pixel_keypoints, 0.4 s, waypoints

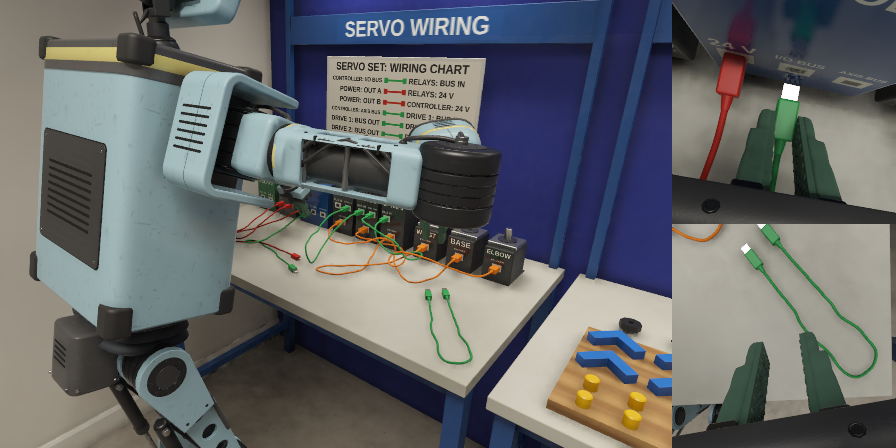R 209 24 960, 14 80 58, 85 20 -49, 25. L -113 -43 1590, 30 69 65, 77 23 -60, 15. Base. Camera 566, 2 -94 -34

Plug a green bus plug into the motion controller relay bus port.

R595444500 L459440507473479510469478504 B500500500
